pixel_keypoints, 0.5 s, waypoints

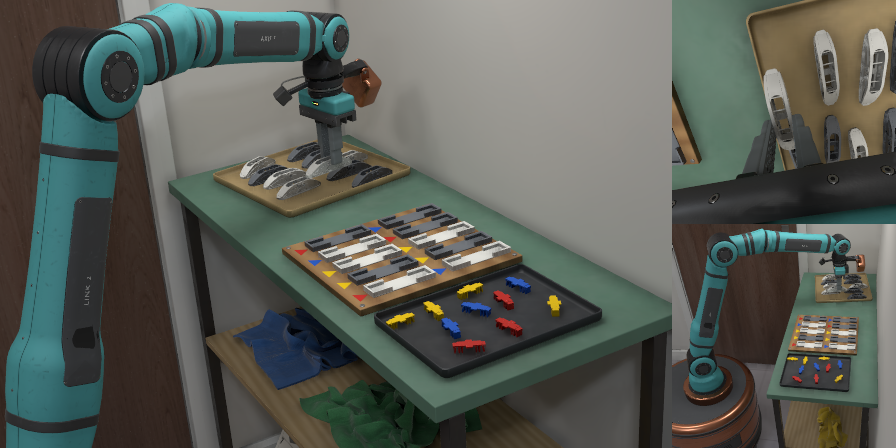R -9 -127 1962, 8 91 40, -62 -27 74, 20. Camera 761, -9 -91 -40

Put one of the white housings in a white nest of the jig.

R556333416564434422557430415
